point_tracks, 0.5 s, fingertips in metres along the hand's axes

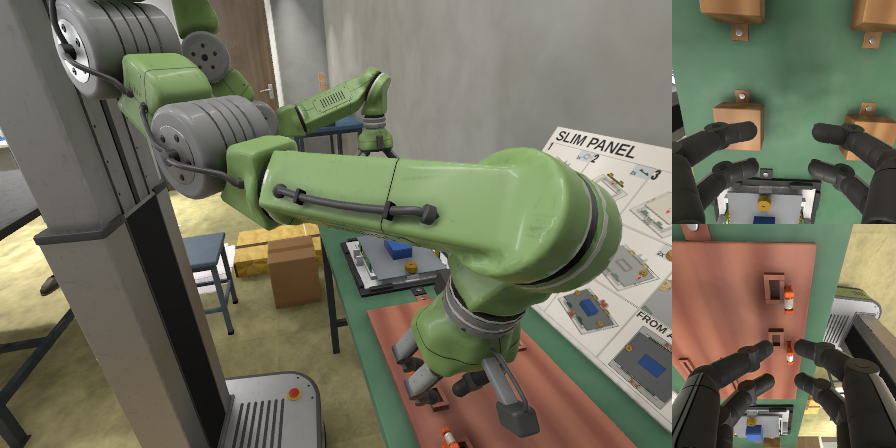R 120 175 395, 0 70 71, -98 16 -15, 19, tips 18 -17 147, 18 17 146, -18 18 146, -18 -18 146. L 116 -124 981, 8 90 42, 98 -15 15, 45, tips 19 30 130, 18 -30 130, -18 -30 130, -18 30 130. Base. Camera 411, -8 -90 -42
0: (467.3, 323.4, 0.309)
1: (454.0, 370.5, 0.398)
2: (423.0, 378.1, 0.392)
3 thumb: (0.018, -0.017, 0.147)
4 index: (0.018, 0.017, 0.146)
5 middle: (-0.018, 0.018, 0.146)
6 ring: (-0.018, -0.018, 0.146)
10: (374.1, 137.6, 0.931)
11: (386.1, 178.3, 0.986)
12: (364.5, 181.3, 0.976)
13 thumb: (0.019, 0.030, 0.130)
14 index: (0.018, -0.030, 0.130)
15 middle: (-0.018, -0.030, 0.130)
16 ring: (-0.018, 0.030, 0.130)
base: (0.000, 0.000, 0.000)

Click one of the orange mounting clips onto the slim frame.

0: (478.5, 362.6, 0.287)
1: (461.0, 401.5, 0.377)
2: (428.2, 410.0, 0.371)
3 thumb: (0.019, -0.018, 0.147)
5 middle: (-0.018, 0.019, 0.147)
6 ring: (-0.018, -0.017, 0.146)
10: (374.1, 137.7, 0.930)
11: (386.1, 178.3, 0.986)
12: (364.5, 181.3, 0.976)
13 thumb: (0.019, 0.031, 0.130)
